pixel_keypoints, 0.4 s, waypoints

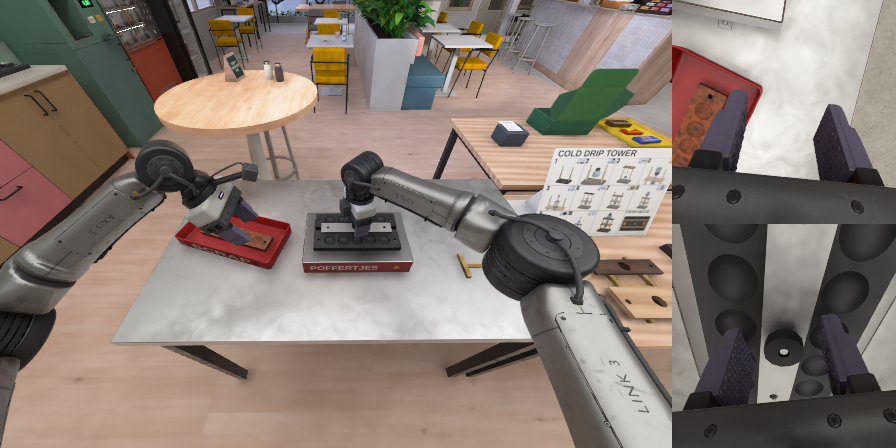R 59 0 626, 0 66 75, 31 71 -63, 55. L -196 6 478, 45 58 67, 1 75 -66, 54. Base. Head 0 49. Camera 586, 0 -66 -75

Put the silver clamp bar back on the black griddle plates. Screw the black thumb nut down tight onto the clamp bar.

R528429436518470448529499445
